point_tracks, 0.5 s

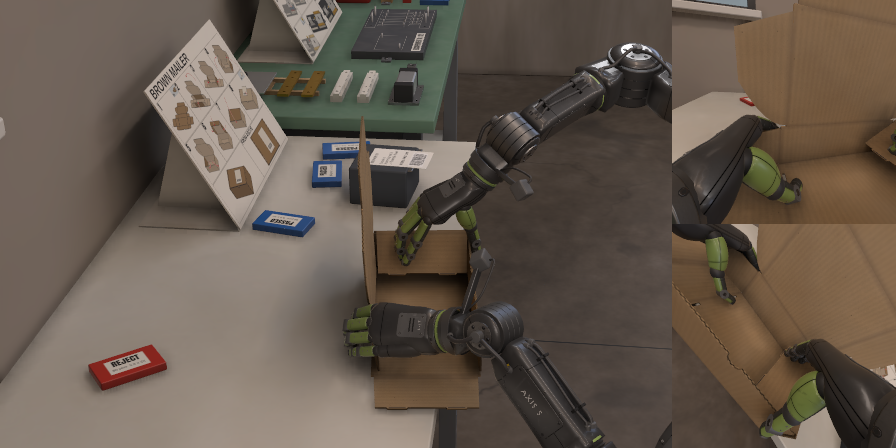R 168 47 1802, -2 81 59, -98 11 -19, 96, tips 14 -14 122, 21 106 124, 4 106 125, -12 109 120, -28 105 102. L 66 159 1661, -23 28 93, 96 22 17, 60, tips 17 -9 122, 21 -84 126, 4 -84 125, -12 -85 121, -28 -86 109. Base. Camera 1724, -4 -89 -45
0: (445.6, 190.3, 1.731)
1: (473.8, 248.1, 1.813)
2: (404.6, 256.0, 1.791)
3: (0.014, -0.014, 0.122)
4: (0.021, 0.106, 0.124)
5: (0.004, 0.106, 0.125)
6: (-0.012, 0.109, 0.120)
7: (-0.028, 0.105, 0.102)
10: (402.7, 313.3, 1.550)
11: (405.1, 335.4, 1.668)
12: (353.5, 324.6, 1.654)
13: (0.017, -0.009, 0.122)
14: (0.021, -0.084, 0.126)
15: (0.004, -0.084, 0.125)
16: (-0.012, -0.085, 0.121)
17: (-0.028, -0.086, 0.109)
base: (0.000, 0.000, 0.000)

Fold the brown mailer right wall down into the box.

0: (445.1, 191.3, 1.730)
1: (477.1, 244.9, 1.814)
2: (408.5, 257.8, 1.794)
3: (0.015, -0.008, 0.124)
5: (0.004, 0.107, 0.125)
6: (-0.013, 0.104, 0.123)
10: (401.6, 323.2, 1.558)
11: (407.8, 345.2, 1.677)
12: (351.4, 333.9, 1.663)
13: (-0.001, 0.000, 0.119)
17: (-0.027, -0.087, 0.110)
